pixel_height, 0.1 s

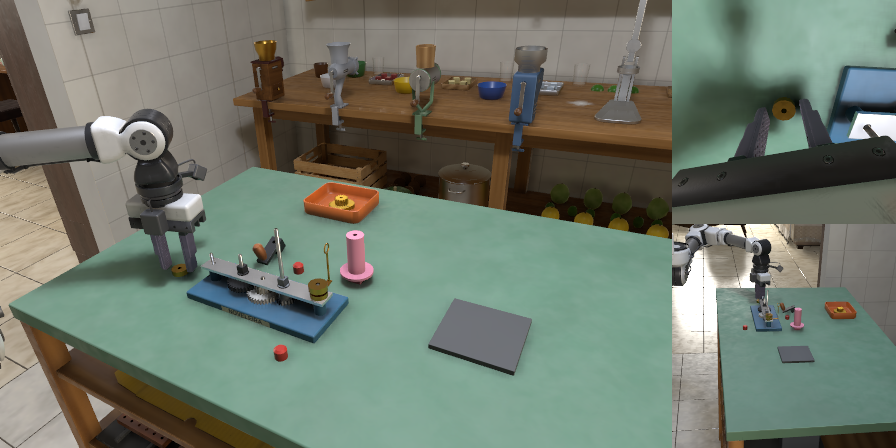R -294 433 697, -1 100 0, 97 1 -24, 38. Base. Camera 458, -3 47 88, 100 6 0

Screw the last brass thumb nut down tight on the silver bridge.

R179266014500500500498 B500500500
